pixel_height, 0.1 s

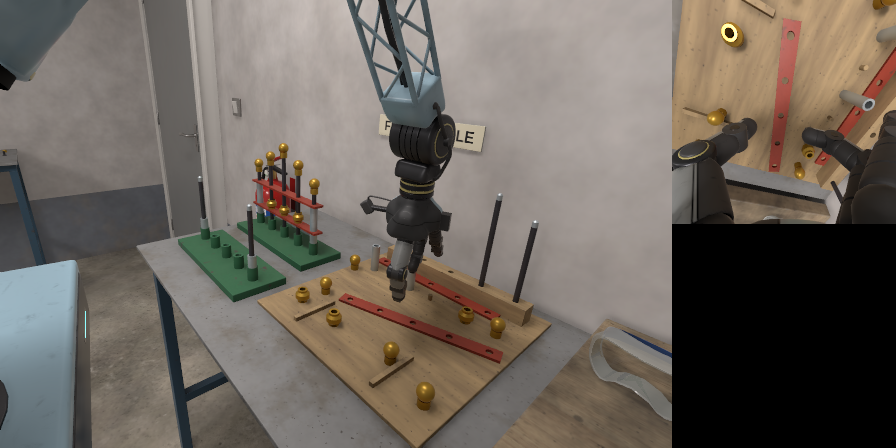R 156 350 628, 4 100 8, 48 -9 88, 58, tips 0 -49 174, 30 125 157, 0 33 161, -30 120 161. Camera 466, 1 36 93, 100 -4 0

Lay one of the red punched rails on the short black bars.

R414299070500507499489t500511485i500501500m500498499r500505495
